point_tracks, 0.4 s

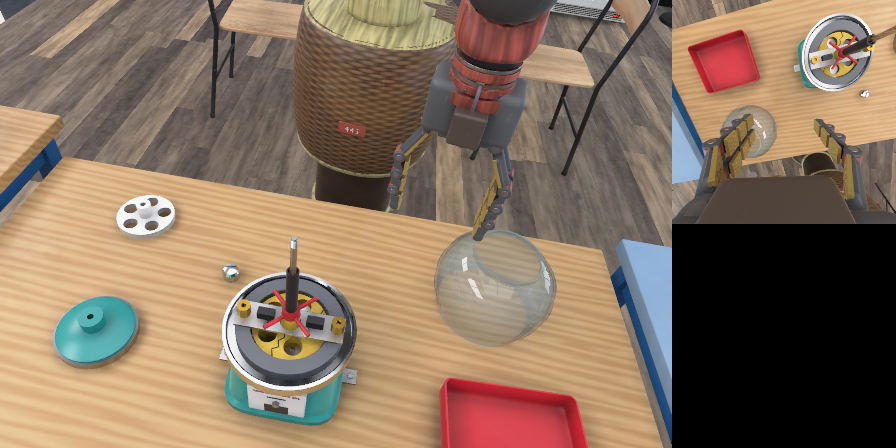R 128 -19 595, -8 69 72, -94 -29 17, 95. Base. Camera 1422, 9 -68 -73
0: (464.1, 127.9, 0.508)
1: (483.3, 220.8, 0.585)
2: (393.4, 195.1, 0.604)
base: (0.000, 0.000, 0.000)

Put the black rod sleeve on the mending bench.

0: (377.3, 97.0, 0.433)
1: (384.4, 202.4, 0.513)
2: (336.7, 185.3, 0.525)
